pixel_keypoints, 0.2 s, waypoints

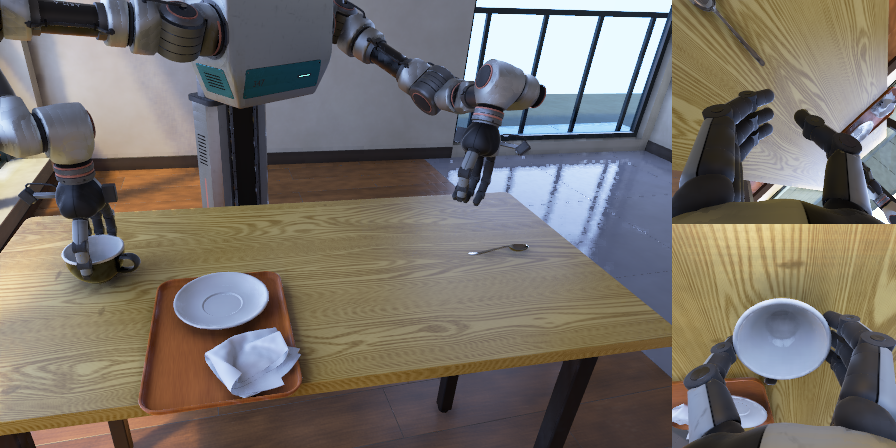R -446 51 891, -4 88 47, -22 -47 86, 96, tips 0 -60 145, 23 51 146, 0 54 146, -23 51 147. L 267 -62 1003, -25 96 13, -47 -1 -88, 23, tips 0 21 145, 23 -20 147, 0 -20 146, -23 -20 146. Base. Camera 1286, 4 -88 -47

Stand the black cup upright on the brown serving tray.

R245451500253562507264520493t500512501i500493500m500491501r500493500 L644369500624453497629455503t500500500i500500500m500500500r500500500 B500500500
